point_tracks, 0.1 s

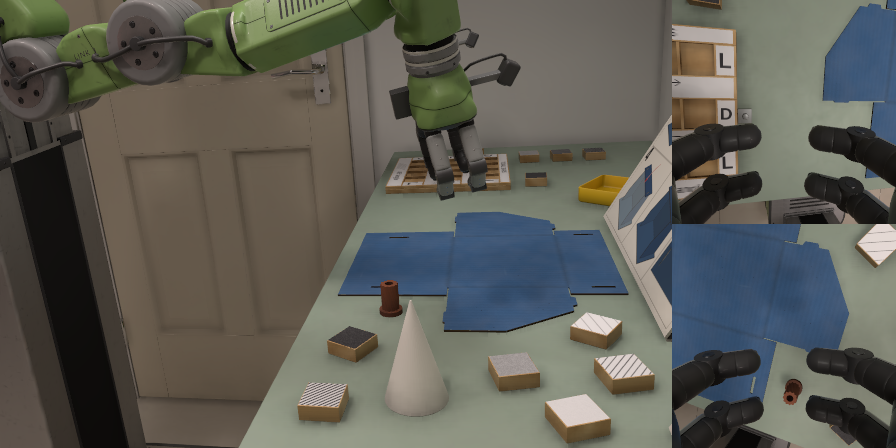R 143 -48 814, 25 83 51, 8 50 -86, 28, tips 18 -22 131, 18 22 131, -18 22 131, -18 -22 131. L 204 -207 1283, 21 97 9, -21 14 -97, 29, tips 18 23 131, 18 -22 131, -18 -22 131, -18 22 131. Base. Camera 397, -9 -94 -32
0: (437.5, 90.8, 0.754)
1: (450.2, 174.4, 0.835)
2: (459.4, 192.8, 0.793)
3: (0.018, -0.022, 0.131)
4: (0.018, 0.022, 0.131)
5: (-0.018, 0.022, 0.131)
6: (-0.018, -0.022, 0.131)
10: (429.9, 50.2, 1.272)
11: (441.9, 113.2, 1.259)
12: (443.5, 113.6, 1.307)
13: (0.018, 0.023, 0.131)
14: (0.018, -0.022, 0.131)
15: (-0.018, -0.022, 0.131)
16: (-0.018, 0.022, 0.131)
base: (0.000, 0.000, 0.000)

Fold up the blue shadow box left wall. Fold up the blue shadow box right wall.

0: (447.0, 94.0, 0.747)
1: (457.2, 180.9, 0.826)
2: (462.0, 199.3, 0.784)
4: (0.018, 0.023, 0.131)
5: (-0.018, 0.023, 0.131)
6: (-0.018, -0.023, 0.131)
10: (447.5, 52.2, 1.221)
11: (455.4, 119.0, 1.213)
12: (456.6, 118.8, 1.260)
14: (0.018, -0.023, 0.131)
15: (-0.018, -0.023, 0.131)
16: (-0.018, 0.023, 0.131)
